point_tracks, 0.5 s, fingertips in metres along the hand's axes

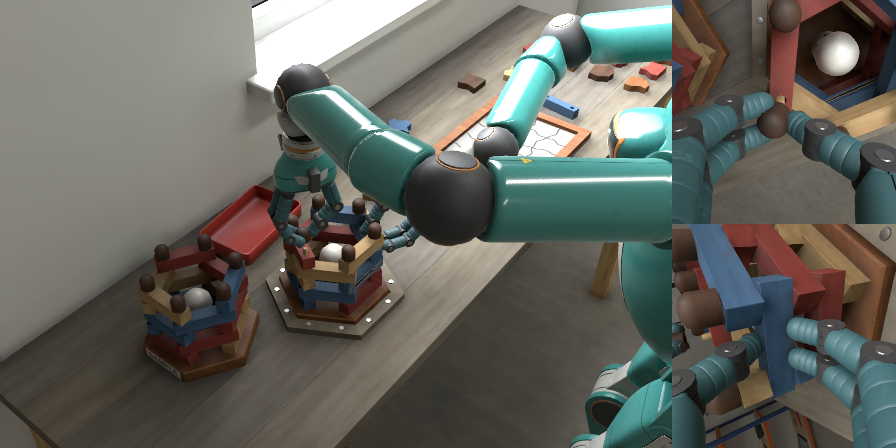R 62 18 1252, -81 58 8, 46 54 70, 15, tips 0 -22 146, 12 10 144, -12 10 144. L -43 11 1147, 0 77 64, 93 -23 29, 6, tips 0 8 141, 12 -15 146, -12 -15 146. Base. Camera 924, 0 -76 -65
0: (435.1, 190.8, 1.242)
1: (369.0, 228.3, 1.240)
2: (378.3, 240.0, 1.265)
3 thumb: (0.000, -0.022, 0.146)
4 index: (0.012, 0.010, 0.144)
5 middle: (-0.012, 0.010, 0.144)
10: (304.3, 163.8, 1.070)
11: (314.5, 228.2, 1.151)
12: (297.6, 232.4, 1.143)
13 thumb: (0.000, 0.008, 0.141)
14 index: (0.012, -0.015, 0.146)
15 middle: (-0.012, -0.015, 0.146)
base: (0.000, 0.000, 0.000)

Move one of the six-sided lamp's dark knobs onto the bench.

0: (428.4, 198.0, 1.247)
1: (365.1, 238.8, 1.252)
2: (370.7, 245.2, 1.266)
3 thumb: (0.000, -0.011, 0.143)
4 index: (0.012, 0.010, 0.146)
5 middle: (-0.012, 0.010, 0.146)
10: (300.0, 200.4, 1.038)
11: (309.0, 264.5, 1.118)
12: (295.8, 268.0, 1.112)
13 thumb: (0.000, -0.019, 0.124)
14 index: (0.012, 0.017, 0.128)
15 middle: (-0.012, 0.015, 0.130)
